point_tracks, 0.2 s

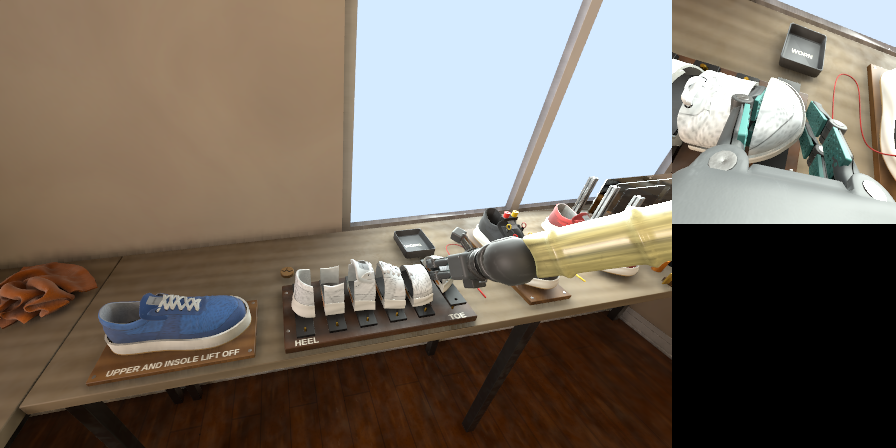R 280 113 726, -14 21 97, 98 -11 17, 53. Camera 564, 0 -84 -55
0: (471.5, 263.8, 0.610)
1: (430.0, 268.7, 0.720)
2: (455.8, 265.0, 0.732)

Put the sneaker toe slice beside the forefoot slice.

0: (470.9, 264.9, 0.611)
1: (431.3, 269.4, 0.722)
2: (453.6, 266.1, 0.733)
